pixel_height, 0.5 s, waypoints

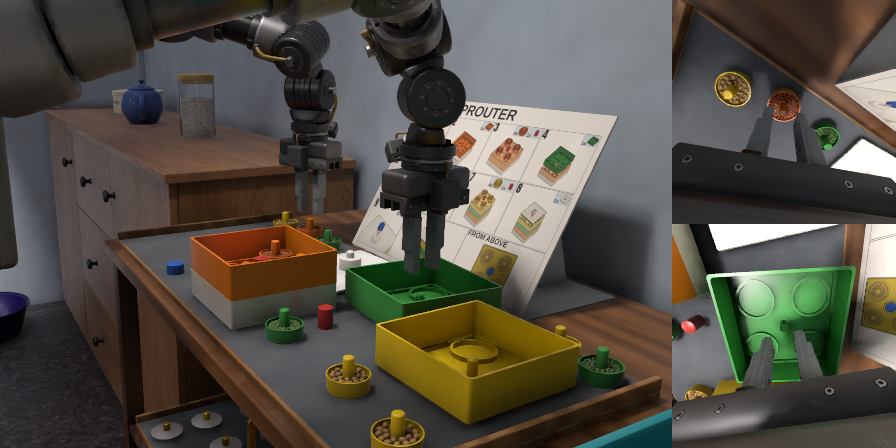R 114 258 831, 0 100 0, 81 0 59, 25. L -43 270 1202, 0 100 0, 78 0 -62, 25. Camera 341, 0 24 97, 100 -1 0

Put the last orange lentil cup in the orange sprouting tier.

R421261083 L309219046
